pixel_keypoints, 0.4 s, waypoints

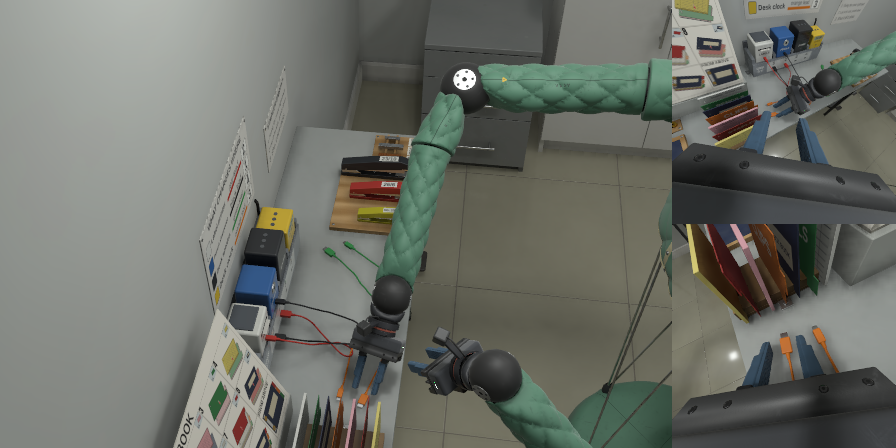R 65 356 1989, -27 96 5, -91 -27 31, 34. L 164 256 1701, -50 1 87, 75 -49 44, 36. Base. Camera 1724, -3 -69 -72

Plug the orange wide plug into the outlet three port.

R541674505538757505515745504 L625714500 B500500500
